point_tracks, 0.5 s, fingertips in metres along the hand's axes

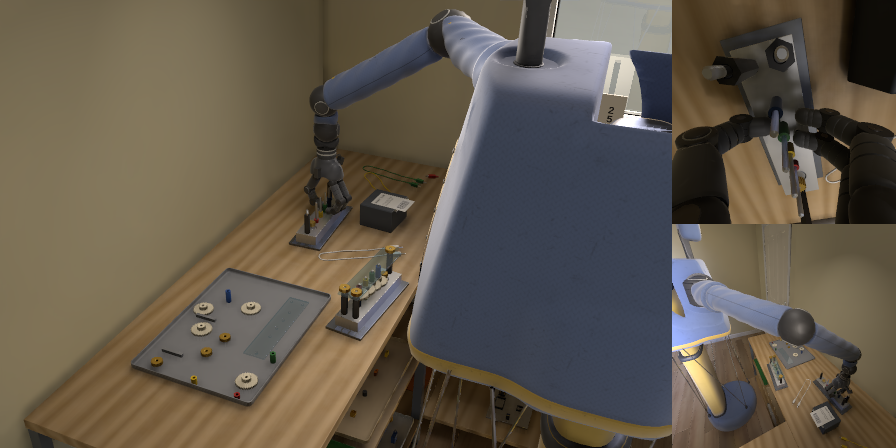R -30 -45 2234, -1 90 45, 78 28 -55, 23, tips 0 -23 159, 15 22 160, -15 22 160. Base. Camera 1127, 1 -87 -50
0: (325.4, 172.9, 2.181)
1: (320.0, 206.8, 2.246)
2: (330.7, 210.6, 2.222)
3 thumb: (0.000, -0.023, 0.159)
4 index: (0.015, 0.022, 0.160)
5 middle: (-0.015, 0.022, 0.160)
base: (0.000, 0.000, 0.000)

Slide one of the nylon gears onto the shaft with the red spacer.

0: (325.5, 149.4, 2.141)
1: (320.0, 184.6, 2.206)
2: (330.9, 188.1, 2.183)
3 thumb: (0.000, -0.024, 0.159)
4 index: (0.015, 0.021, 0.160)
